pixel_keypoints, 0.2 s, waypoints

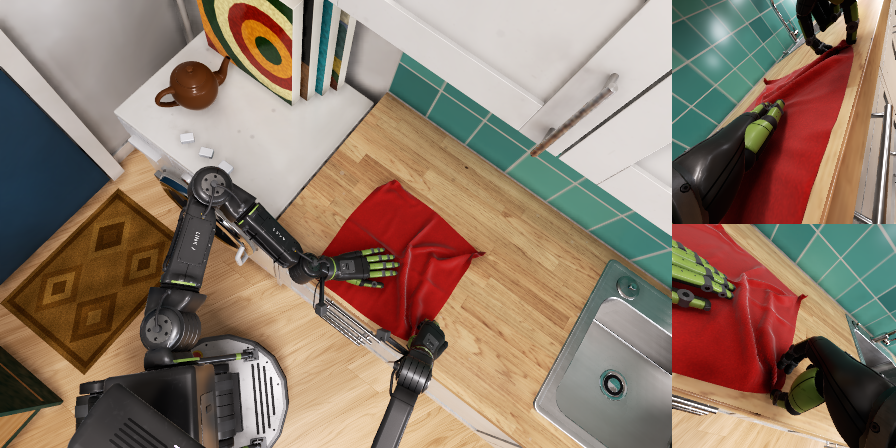R 213 294 1149, -8 28 96, 69 -67 25, 31, tips 15 24 124, 23 70 126, 7 70 125, -10 40 66, -21 40 59. L 70 147 1237, 22 23 95, -96 20 17, 30, tips 55 -104 74, 27 -143 97, 5 -154 102, -18 -145 97, -40 -123 85. Camera 2083, 10 -29 -95

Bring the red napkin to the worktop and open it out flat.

R592663503572678502587654504t501499501i500500500m500500500r500500500l501500499 L516567500514578500534573499t500500500i500500500m500500500r500501501
